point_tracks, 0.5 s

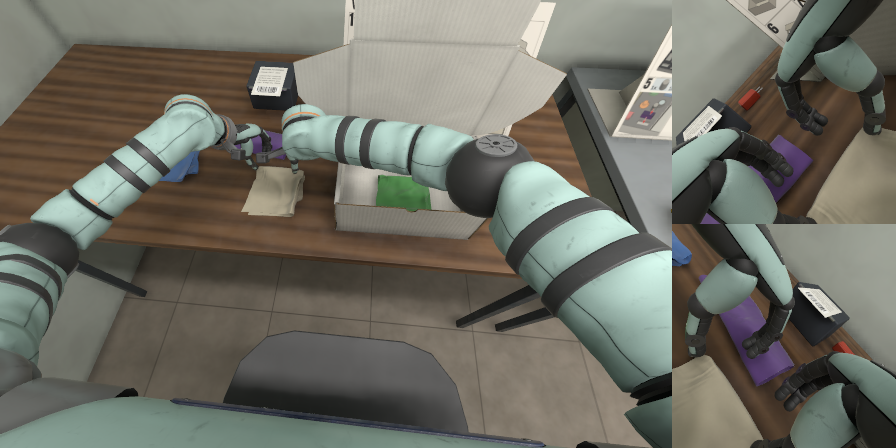R -100 -148 674, -11 48 87, -18 -87 46, 39, tips 13 13 104, 18 65 105, 3 65 106. L -177 -157 679, 12 51 85, -41 81 -43, 40, tips 12 -13 105, 18 -66 105, 3 -66 106. Base. Head 6 54. Camera 567, -1 -47 -88
0: (291.1, 119.0, 0.570)
1: (293.9, 169.7, 0.660)
2: (291.0, 150.3, 0.688)
3: (0.013, 0.013, 0.104)
4: (0.018, 0.065, 0.105)
5: (0.003, 0.065, 0.106)
10: (239.5, 114.3, 0.577)
11: (253.3, 165.8, 0.666)
12: (266.5, 147.7, 0.692)
13: (0.012, -0.013, 0.105)
14: (0.018, -0.066, 0.105)
15: (0.003, -0.066, 0.106)
base: (0.000, 0.000, 0.000)
head: (0.098, 0.949)

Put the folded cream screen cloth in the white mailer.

0: (295.1, 125.6, 0.576)
1: (296.9, 173.3, 0.670)
2: (294.1, 155.9, 0.693)
3: (0.013, 0.016, 0.104)
4: (0.018, 0.062, 0.106)
5: (0.004, 0.062, 0.105)
10: (242.2, 122.4, 0.585)
11: (257.1, 170.3, 0.677)
12: (268.1, 154.4, 0.699)
13: (0.013, -0.016, 0.105)
14: (0.018, -0.062, 0.105)
15: (0.003, -0.062, 0.105)
